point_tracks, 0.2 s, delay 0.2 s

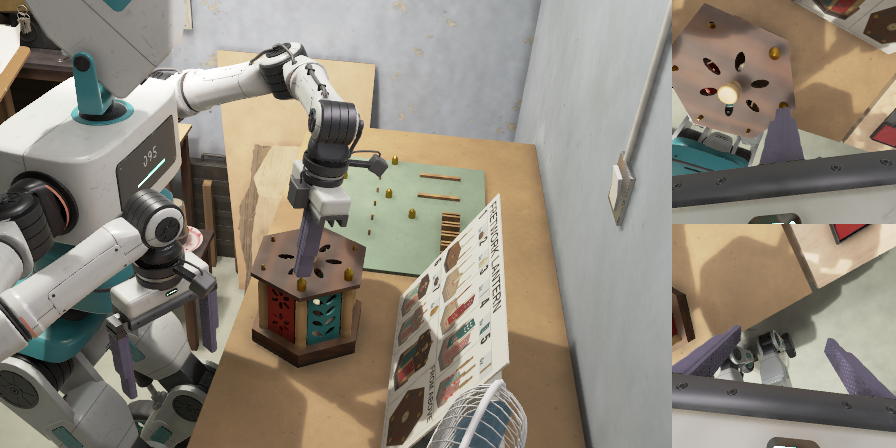R -242 206 1102, -4 83 56, -71 37 -59, 128. L -53 71 1216, -20 85 50, 39 53 -75, 0. Base. Camera 948, 4 -83 -56
0: (162.4, 300.6, 1.035)
1: (210.8, 339.9, 1.146)
2: (125.7, 388.7, 1.059)
10: (315.7, 203.4, 1.156)
11: (304.3, 270.6, 1.208)
12: (299.9, 263.5, 1.224)
base: (0.000, 0.000, 0.000)

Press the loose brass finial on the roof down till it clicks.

10: (315.6, 207.1, 1.160)
11: (304.2, 273.9, 1.212)
12: (299.9, 266.8, 1.227)
